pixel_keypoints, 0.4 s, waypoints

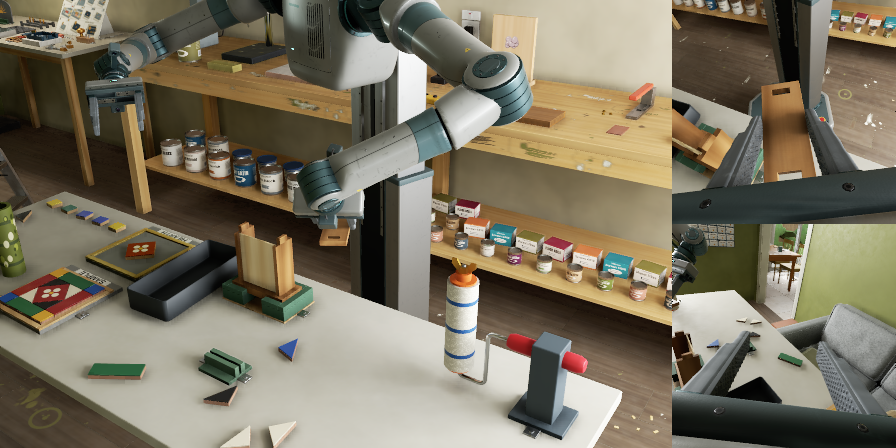R -480 -217 1629, 27 65 -71, -96 14 -23, 83. L 2 -3 1514, 11 25 96, 99 2 -11, 53. Base. Camera 880, -3 -90 -44

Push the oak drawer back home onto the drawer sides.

R281310500 L477457522476480527448487508 B500500500
